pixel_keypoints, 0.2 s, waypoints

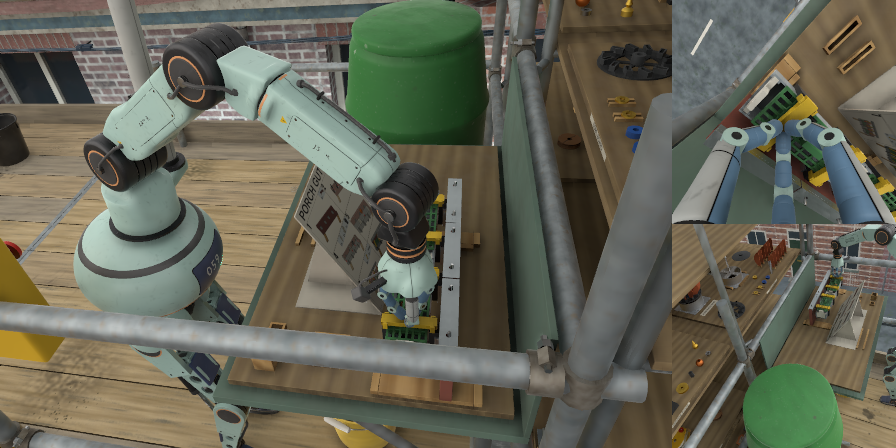R 122 152 863, 11 75 65, -7 -64 76, 4, tips 0 -11 147, 9 5 146, -8 4 146. Base. Camera 879, -11 -75 -65

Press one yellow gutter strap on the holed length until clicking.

R569573517572655514569636518t500500500i499501501m497503501
